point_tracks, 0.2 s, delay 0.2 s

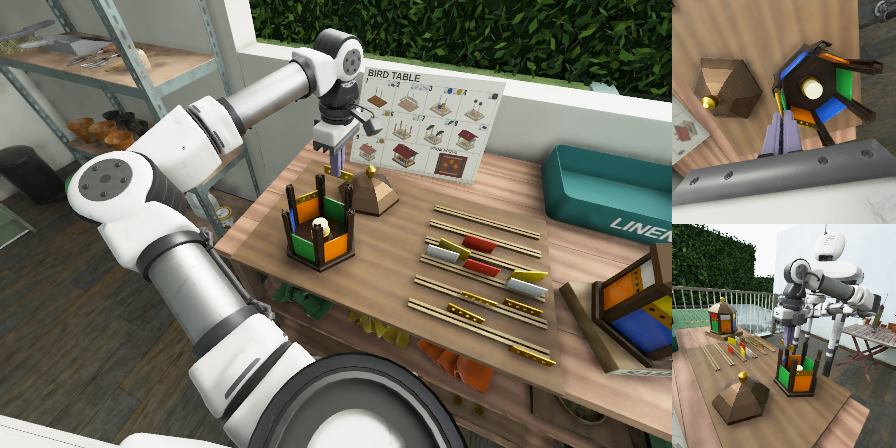R 3 -123 599, 0 66 75, -49 65 -58, 2. Base. Camera 577, 0 -66 -75
0: (336.5, 116.8, 0.509)
1: (338.7, 165.6, 0.606)
2: (333.9, 170.9, 0.593)
base: (0.000, 0.000, 0.000)

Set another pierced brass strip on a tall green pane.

0: (333.9, 118.2, 0.520)
1: (336.0, 165.9, 0.616)
2: (331.6, 170.6, 0.604)
